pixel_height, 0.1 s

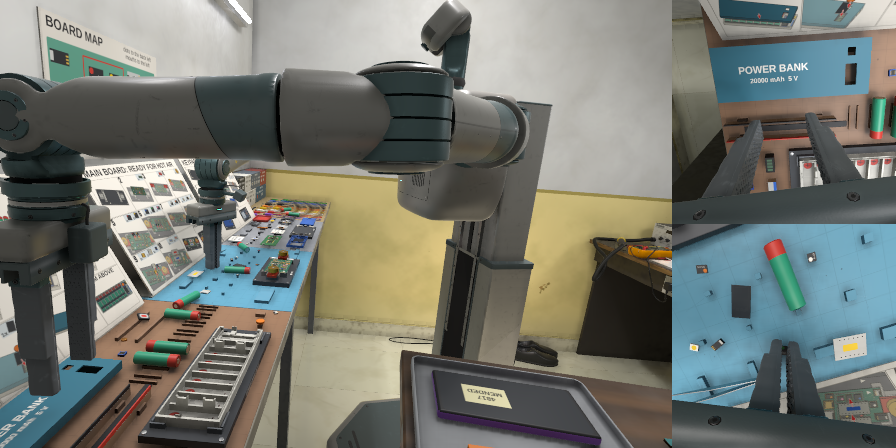R -307 340 946, 0 100 0, -48 0 -88, 7. L -277 256 360, 0 100 0, -4 0 100, 50. Base. Camera 352, 2 21 98, 100 -7 0

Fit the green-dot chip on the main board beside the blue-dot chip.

R212257029500500500493 L064363096 B500500500
